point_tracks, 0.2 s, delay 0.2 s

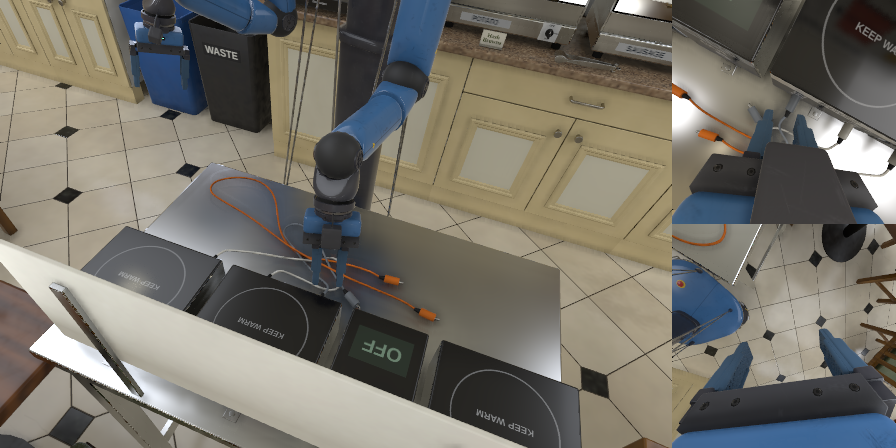R -418 -341 968, -23 76 61, -89 10 -45, 94. L -15 95 733, -8 92 39, -100 -8 -1, 32. Base. Camera 680, 7 -68 -73
0: (158.2, 27.6, 0.895)
1: (185.2, 81.9, 0.994)
2: (133.5, 78.9, 0.942)
10: (332.1, 214.2, 0.686)
11: (312.6, 274.4, 0.732)
12: (341.0, 276.7, 0.733)
base: (0.000, 0.000, 0.000)

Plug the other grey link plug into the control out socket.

0: (158.1, 27.6, 0.895)
1: (185.1, 82.0, 0.994)
2: (133.5, 79.0, 0.942)
10: (334.8, 207.4, 0.696)
11: (322.9, 270.1, 0.739)
12: (350.1, 266.1, 0.749)
